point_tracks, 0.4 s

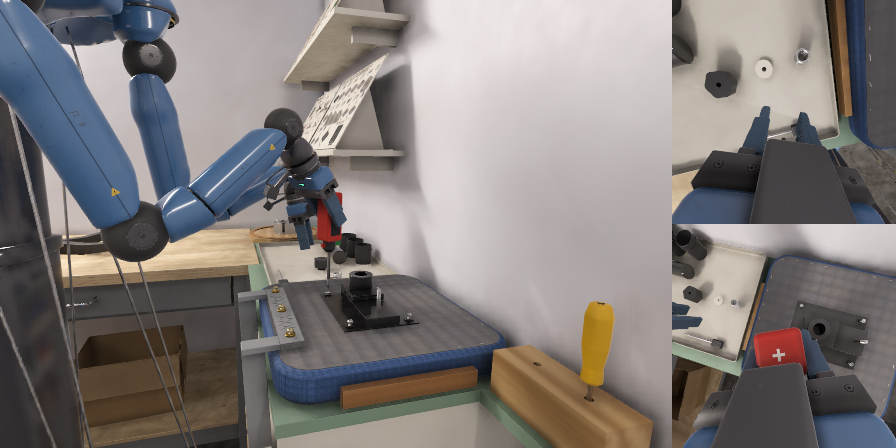R -10 -14 840, 41 77 49, 65 13 -75, 46. L -86 58 1116, 20 97 13, -17 17 -97, 39. Base. Camera 368, 1 -98 -17
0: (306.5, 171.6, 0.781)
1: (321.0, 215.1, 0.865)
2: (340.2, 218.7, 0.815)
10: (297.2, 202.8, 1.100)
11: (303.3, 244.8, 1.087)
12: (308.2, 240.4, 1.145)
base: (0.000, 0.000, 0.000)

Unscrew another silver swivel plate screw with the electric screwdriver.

0: (306.0, 179.5, 0.784)
1: (321.9, 222.3, 0.864)
2: (338.1, 225.8, 0.822)
10: (297.3, 202.9, 1.100)
11: (303.3, 244.9, 1.087)
12: (308.2, 240.5, 1.145)
